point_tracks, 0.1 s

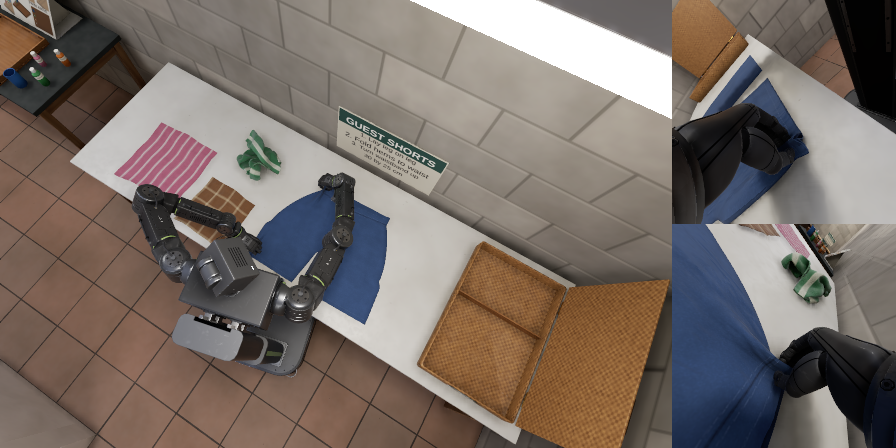R -48 -168 1731, 2 27 96, -84 -51 16, 6, tips 13 35 101, 18 52 104, 3 54 104, -11 52 102, -23 54 92. L -370 117 1619, -3 34 94, -85 -51 16, 6, tips 13 -34 101, 17 -51 104, 3 -54 103, -10 -52 102, -23 -54 92. Base. Camera 1583, 3 -34 -94
0: (323.7, 177.6, 1.615)
1: (327.2, 188.9, 1.729)
2: (322.6, 186.2, 1.733)
3: (0.013, 0.035, 0.101)
4: (0.018, 0.052, 0.104)
5: (0.003, 0.054, 0.104)
6: (-0.011, 0.052, 0.102)
7: (-0.023, 0.054, 0.092)
10: (245.8, 241.5, 1.506)
11: (248.8, 247.9, 1.621)
12: (253.7, 251.0, 1.616)
13: (0.013, -0.034, 0.101)
14: (0.017, -0.051, 0.104)
15: (0.003, -0.054, 0.103)
16: (-0.010, -0.052, 0.102)
17: (-0.023, -0.054, 0.092)
base: (0.000, 0.000, 0.000)

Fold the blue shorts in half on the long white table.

0: (324.3, 177.9, 1.616)
1: (327.2, 188.9, 1.730)
2: (323.6, 186.8, 1.733)
3: (0.016, 0.055, 0.091)
4: (0.017, 0.039, 0.099)
5: (0.003, 0.048, 0.102)
7: (-0.023, 0.053, 0.092)
10: (246.4, 242.0, 1.506)
11: (249.9, 248.8, 1.621)
12: (253.6, 251.1, 1.618)
13: (0.016, -0.054, 0.090)
14: (0.017, -0.038, 0.099)
15: (0.003, -0.048, 0.102)
16: (-0.010, -0.051, 0.102)
17: (-0.023, -0.053, 0.092)
